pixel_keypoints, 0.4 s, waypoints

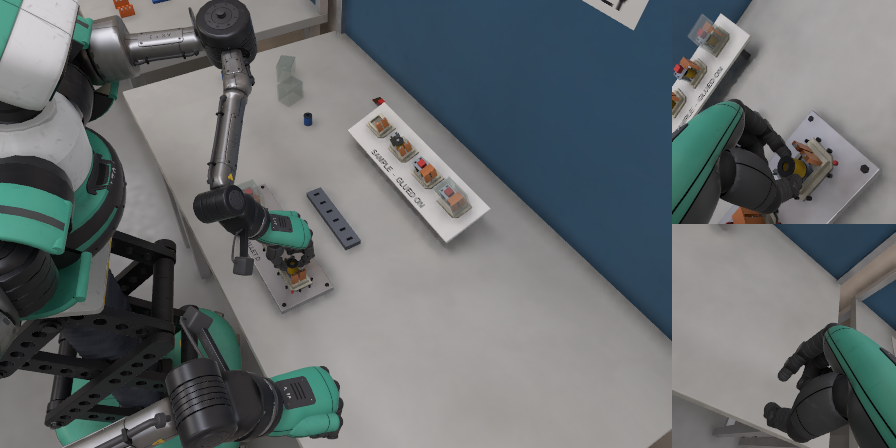R -39 242 659, -2 63 77, 90 -32 29, 14, tips 15 26 124, 15 67 126, 7 44 74, -10 40 66, -21 39 59. L -81 74 961, -4 56 82, -97 18 -17, 8, tips 15 -31 124, 16 -63 125, 7 -45 66, -10 -42 58, -22 -41 53. Base. Camera 846, 2 -63 -77

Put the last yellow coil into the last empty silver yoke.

R466725500458789501479774499t500500500i500500500m499500499r500501499l500500500 L453509508450564508460560506t501494498i501507498m500500500r500500500l501500501
